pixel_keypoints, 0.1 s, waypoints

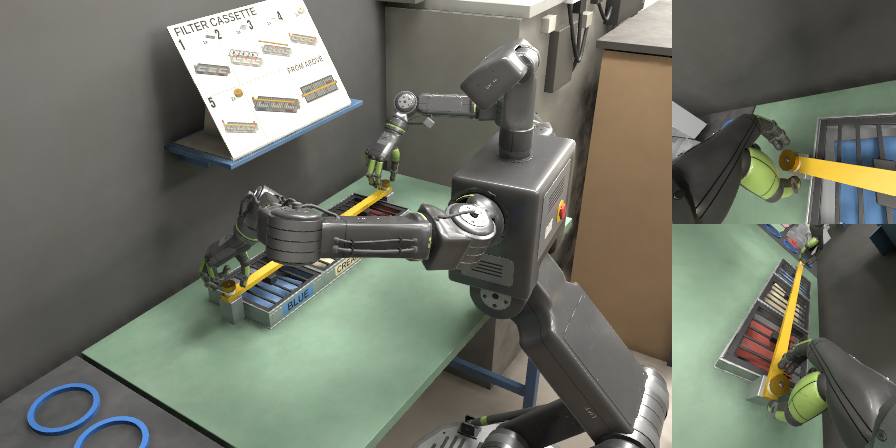R 140 -122 1918, 4 88 48, -72 36 -60, 46, tips 14 16 124, 24 77 125, 6 77 125, -10 40 66, -22 40 60. L -238 129 1491, 5 88 47, 100 -4 -3, 47, tips 15 -16 124, 23 -77 125, 7 -78 125, -10 -40 66, -21 -39 59. Base. Camera 915, -5 -88 -48

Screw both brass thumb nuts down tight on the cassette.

R547375500553431498542439503t501512500i500488500m500488500l500500500 L386516500404586500381586500t500488500i500511500m499512500r500500500l499500500 B500500500
